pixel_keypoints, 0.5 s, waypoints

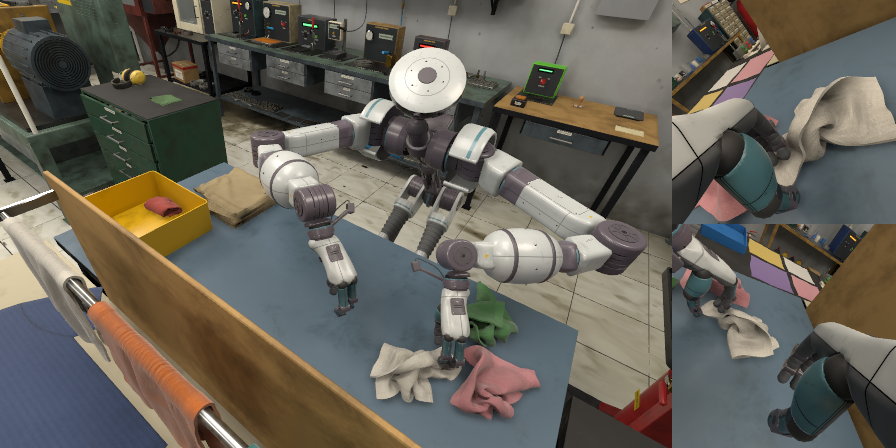R 6 187 889, -5 80 60, 42 56 -72, 40, tips 22 28 153, 30 88 155, 6 88 154. L 277 327 912, -5 83 55, -3 -55 83, 39, tips 21 -28 153, 30 -86 154, 6 -88 155. Base. Camera 825, 5 -79 -61

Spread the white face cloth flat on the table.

R504558500496595503508623497t500500500i500501499m500500500 L615641502601675498606701505t500497500i500501500m500501500 B500500500
